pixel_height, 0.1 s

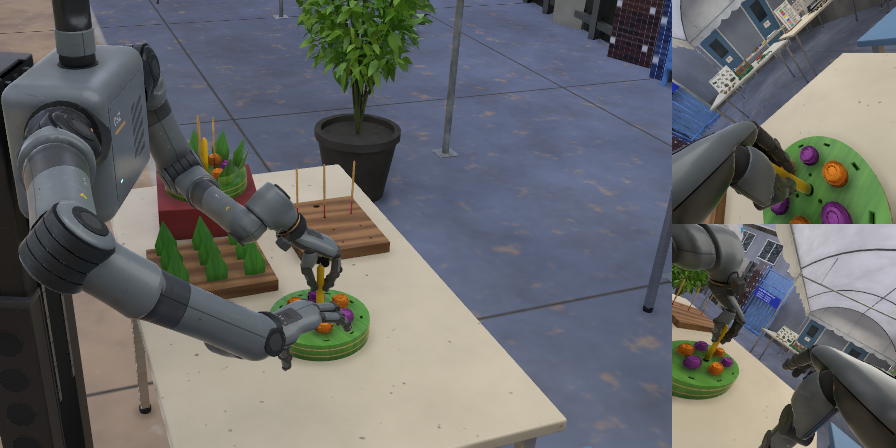R -20 866 1194, 31 87 39, 69 -49 54, 96, tips 17 -13 122, 29 106 123, 6 107 125, -18 107 121. L -4 916 1463, -1 100 2, -95 0 -31, 6, tips 17 -34 123, 24 -55 124, 6 -57 124, -14 -43 56. Base. Camera 1038, 1 47 88, 100 -3 0

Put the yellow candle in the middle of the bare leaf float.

R309339172t500500500i500500500m500500500r500500500 L320285117500500500494t501486495i500506498m500511494r500500500 B500500500
